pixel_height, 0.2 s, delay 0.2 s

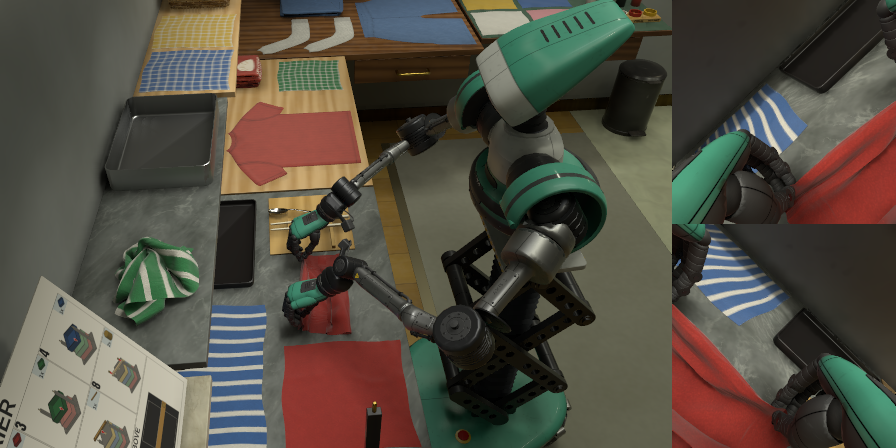R -94 1166 1190, -10 100 -2, -97 -10 -24, 0, tips 15 43 123, 21 55 126, 4 52 124, -12 48 122, -27 50 109. L -89 1167 987, -8 100 1, 99 8 -9, 0, tips 15 -44 122, 21 -57 125, 4 -55 124, -13 -54 122, -28 -55 109. Base. Camera 1210, 0 66 75, 100 0 0

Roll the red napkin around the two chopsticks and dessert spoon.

R308251054498498506501t501510496i499491497m500498499r500500500l500500500 L307309055501502507501t501493498i500505498m500501500r500500500l500501500 B500500500
